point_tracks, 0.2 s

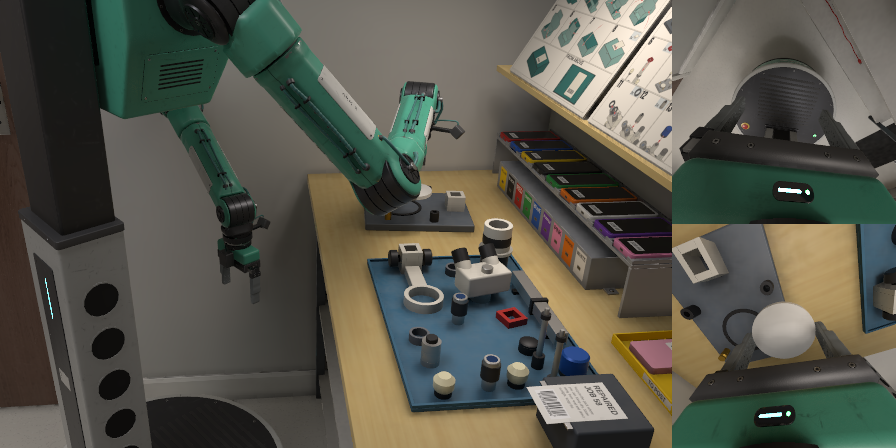R 178 -86 1545, -3 91 42, -12 41 -90, 88. L -234 157 1624, -2 90 43, 68 33 -66, 110. Base. Camera 1494, 2 -90 -43
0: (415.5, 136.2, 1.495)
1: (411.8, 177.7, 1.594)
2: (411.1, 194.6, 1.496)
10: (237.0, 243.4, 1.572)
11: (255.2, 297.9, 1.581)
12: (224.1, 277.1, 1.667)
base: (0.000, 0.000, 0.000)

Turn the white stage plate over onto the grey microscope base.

0: (407.5, 136.1, 1.556)
1: (404.5, 176.8, 1.650)
2: (403.9, 191.6, 1.562)
10: (236.9, 243.4, 1.572)
11: (255.2, 297.9, 1.581)
12: (224.0, 277.1, 1.667)
